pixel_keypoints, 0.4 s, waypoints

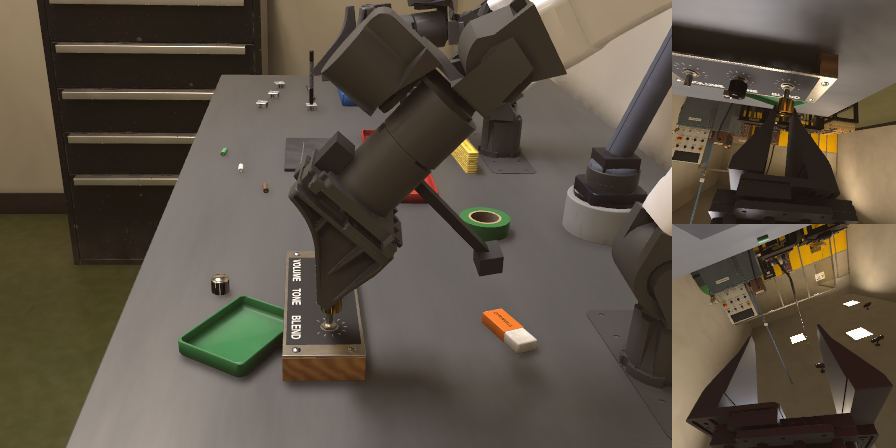R -17 -235 1162, -98 16 -14, 18 29 -94, 75. L -5 61 664, -67 67 34, -5 41 -91, 18. Camera 393, 2 -91 -41

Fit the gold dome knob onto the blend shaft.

R562259500 L584471503491619511493596497
